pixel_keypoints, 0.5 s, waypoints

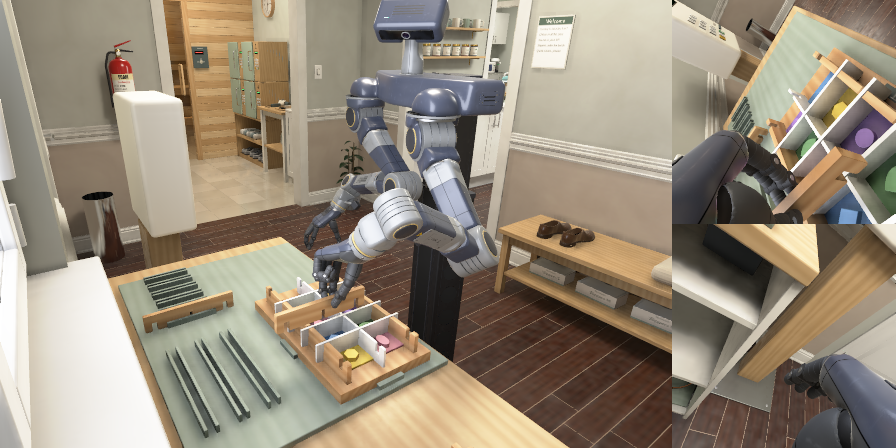R -42 73 1596, 0 93 37, -94 12 -31, 96, tips 15 -12 123, 21 106 124, 4 106 125, -13 107 122, -28 104 102. L -8 145 858, -28 94 18, 55 32 -77, 6, tips 15 -35 125, 24 -56 126, 7 -56 125, -9 -40 60, -20 -38 54. Base. Camera 1448, 1 -93 -37

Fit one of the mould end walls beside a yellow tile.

R487482500t500500500 L572551448556644452549636447t501492498i499505498m500504498r500500500l501500500 B500500500
